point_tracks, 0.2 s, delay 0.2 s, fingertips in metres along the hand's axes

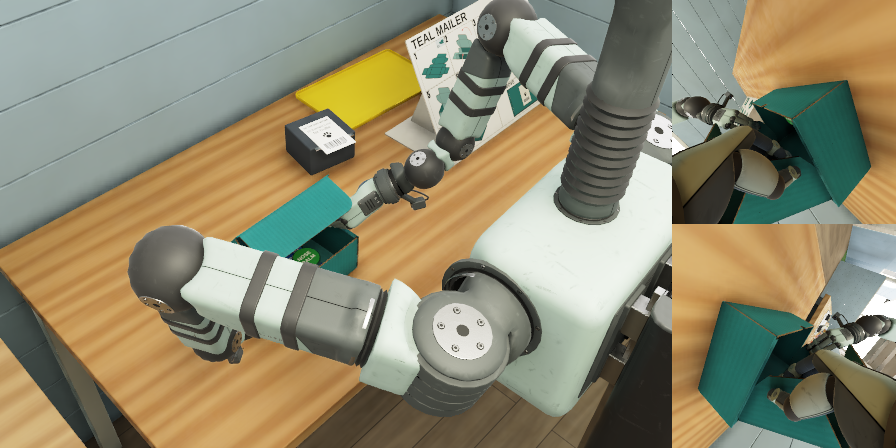R -15 -22 1299, -73 -2 68, -48 72 -50, 0, tips 16 35 102, 17 44 105, 7 42 104, -9 46 100. L -154 88 1192, -56 -18 81, -82 26 -51, 0, tips 15 -33 102, 17 -43 105, 3 -40 103, -10 -42 99. Base. Camera 1010, 0 -71 -70
0: (376.9, 211.9, 1.217)
1: (329.7, 207.6, 1.304)
2: (324.5, 215.2, 1.294)
3 thumb: (0.016, 0.035, 0.102)
4 index: (0.017, 0.044, 0.105)
5 middle: (0.007, 0.042, 0.104)
6 ring: (-0.009, 0.046, 0.100)
10: (279.8, 292.2, 1.094)
11: (240.0, 275.9, 1.187)
12: (250.4, 272.5, 1.197)
13 thumb: (0.015, -0.033, 0.102)
14 index: (0.017, -0.043, 0.105)
15 middle: (0.003, -0.040, 0.103)
16 ring: (-0.010, -0.042, 0.099)
base: (0.000, 0.000, 0.000)

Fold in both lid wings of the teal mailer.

0: (376.5, 212.4, 1.221)
1: (328.9, 207.9, 1.307)
2: (323.7, 215.5, 1.297)
3 thumb: (0.016, 0.051, 0.095)
4 index: (0.016, 0.031, 0.099)
5 middle: (0.005, 0.037, 0.101)
10: (278.6, 293.7, 1.097)
11: (238.8, 277.1, 1.189)
12: (249.2, 273.7, 1.199)
13 thumb: (0.013, -0.060, 0.087)
14 index: (0.015, -0.019, 0.089)
15 middle: (0.004, -0.033, 0.099)
16 ring: (-0.010, -0.043, 0.100)
